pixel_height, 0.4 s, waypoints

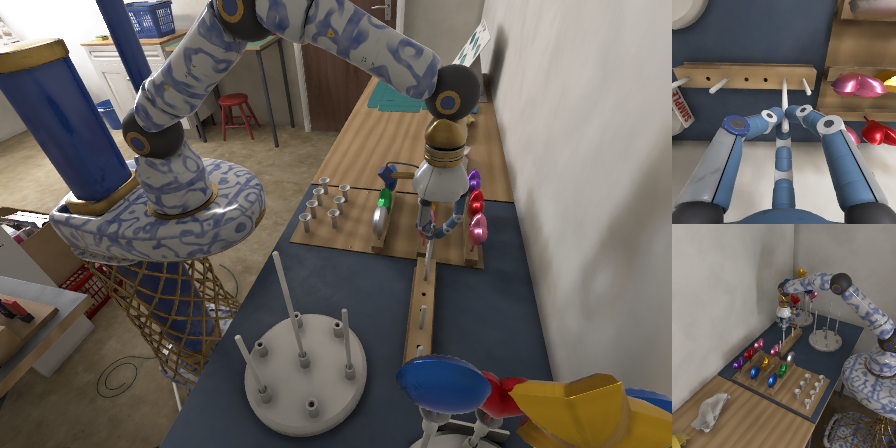R 152 423 472, 1 100 0, 69 -1 72, 3, tips 0 -9 147, 9 4 148, -8 4 148. Base. Camera 600, -4 64 77, 100 7 0

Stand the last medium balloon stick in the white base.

R433223192500500500497t500506497i484495491m515495491 B500500500
